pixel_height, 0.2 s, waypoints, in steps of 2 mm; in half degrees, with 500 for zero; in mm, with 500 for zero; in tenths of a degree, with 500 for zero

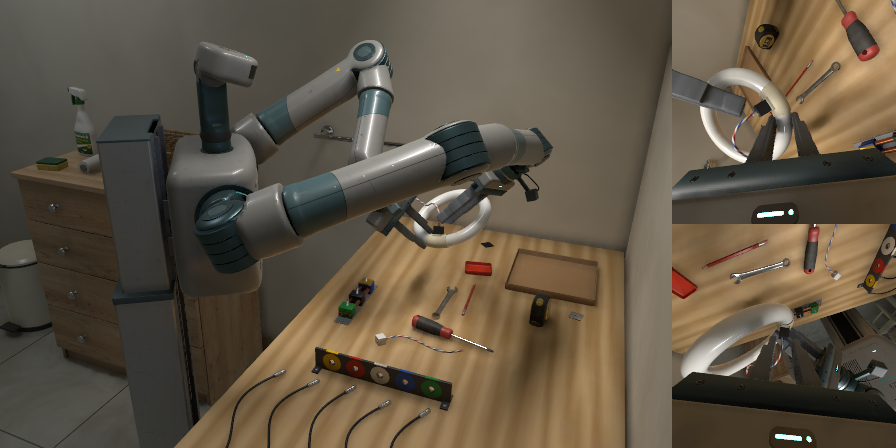R 267 558 1310, -63 74 23, -64 -33 -69, 29. L 220 622 1332, 64 71 30, -61 71 -36, 29. Base. Camera 1553, 0 40 92, 100 1 0

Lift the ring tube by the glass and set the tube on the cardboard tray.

R461199521500500500500 L424236466500500500471 B500500500
